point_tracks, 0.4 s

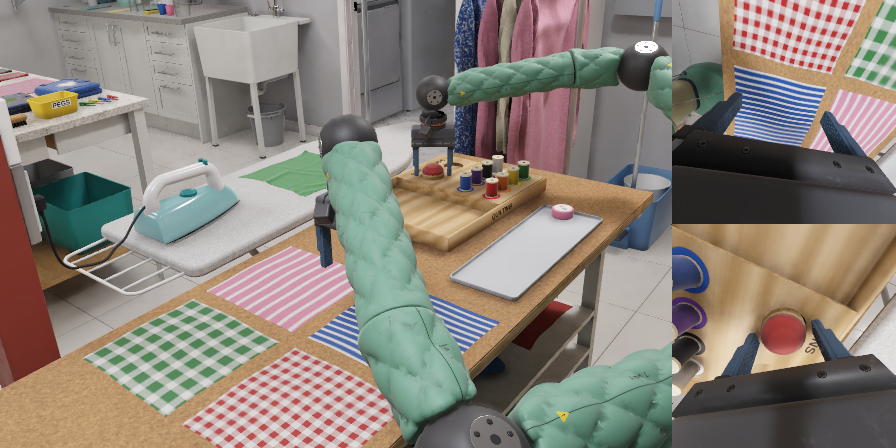R 257 -141 1813, 6 90 42, -99 -1 15, 74. L 30 72 1086, 6 90 42, -75 -24 61, 110. Base. Camera 706, -5 -91 -42
0: (432.1, 126.0, 1.762)
1: (450.0, 169.6, 1.806)
2: (414.1, 169.7, 1.820)
10: (350.0, 198.7, 1.035)
11: (323.4, 257.0, 1.126)
12: (386.5, 279.9, 1.046)
base: (0.000, 0.000, 0.000)

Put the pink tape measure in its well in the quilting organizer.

0: (433.3, 107.5, 1.739)
1: (451.4, 152.1, 1.783)
2: (415.0, 152.4, 1.797)
10: (350.2, 198.5, 1.035)
11: (323.5, 256.9, 1.125)
12: (386.6, 279.8, 1.046)
